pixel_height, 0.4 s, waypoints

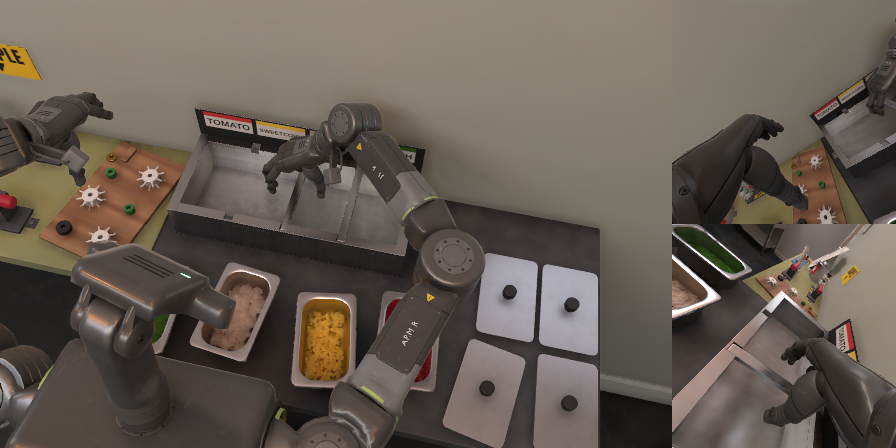R -71 990 728, -1 100 -1, -98 -1 19, 80, tips 15 0 125, 23 94 125, 7 94 126, -10 41 65, -21 39 59. L -383 765 647, 6 97 25, -22 26 -94, 96, tips 15 12 123, 21 -106 124, 4 -106 125, -13 -107 122, -28 -104 102. Base. Camera 1077, 0 84 55, 100 -1 0

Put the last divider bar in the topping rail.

R298183104500500500501t500500500i500500500m500500500r500500501l501500500 L091145312499500501500 B500500500
